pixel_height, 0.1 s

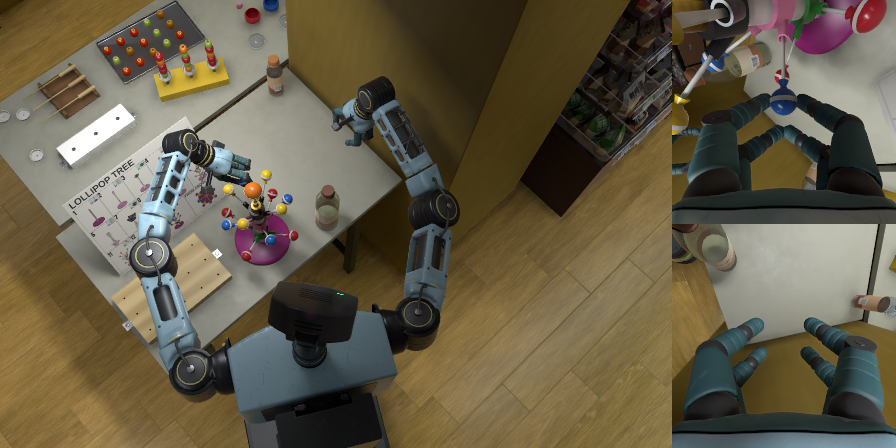R 75 1625 919, -25 96 11, -56 -24 79, 40, tips 18 -28 131, 19 28 131, -19 27 131, -19 -28 131. L -196 1688 815, 61 79 3, -78 58 24, 22, tips 19 18 130, 19 -19 131, -19 -6 126, -19 6 126. Base. Camera 1897, 2 93 37, 100 -3 0

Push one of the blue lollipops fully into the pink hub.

R347129271500500500501t500499499i500500500m500500500r500500500 L243174208500500500485t500487496i500523490m500506497r500494497 B500500500
